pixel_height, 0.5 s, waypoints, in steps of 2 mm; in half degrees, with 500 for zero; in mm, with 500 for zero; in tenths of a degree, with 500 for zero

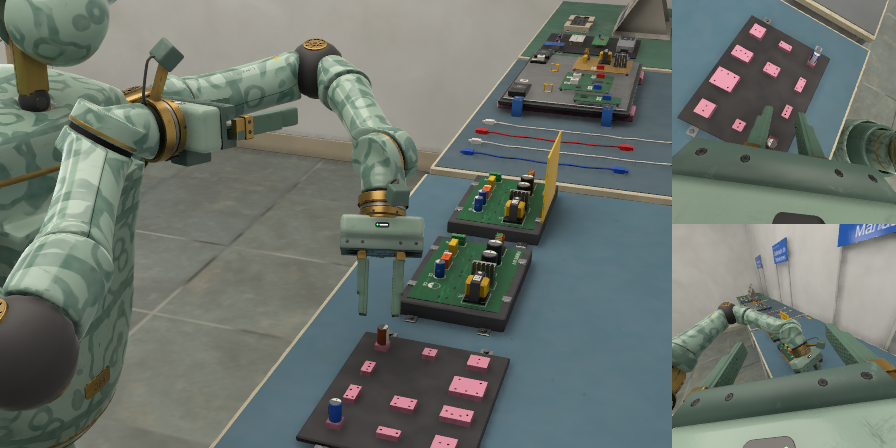R -95 322 1079, 69 6 72, 72 -10 -68, 110. L 64 599 1109, -4 79 -61, -100 0 7, 32. Base. Camera 1541, 0 40 92, 100 -1 0

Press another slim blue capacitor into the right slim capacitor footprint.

R252111609 L339377459499531500500 B500500500
